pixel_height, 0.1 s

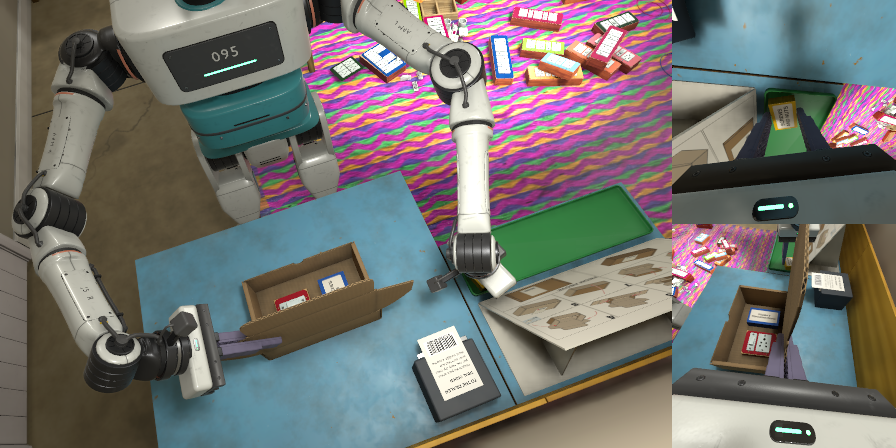R -180 754 158, 65 72 25, 33 3 -94, 2. L 239 888 318, 30 93 21, -56 0 83, 48. Base. Camera 917, -8 89 45, 100 9 0

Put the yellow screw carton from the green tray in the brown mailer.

R271339162500500500501 L486271029500500500497 B500500500
